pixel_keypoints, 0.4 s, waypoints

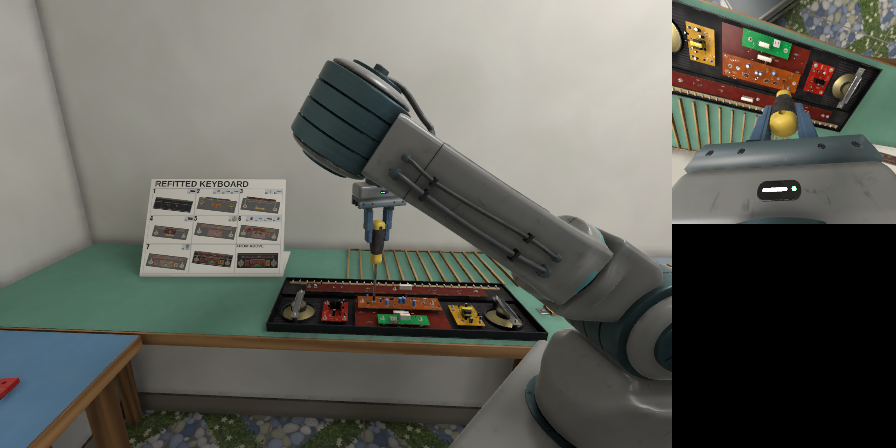R 93 26 737, -1 95 32, -95 9 -29, 31. Base. Camera 445, 1 -95 -30

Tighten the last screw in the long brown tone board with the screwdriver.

R543433498544508506533515484 B500500501
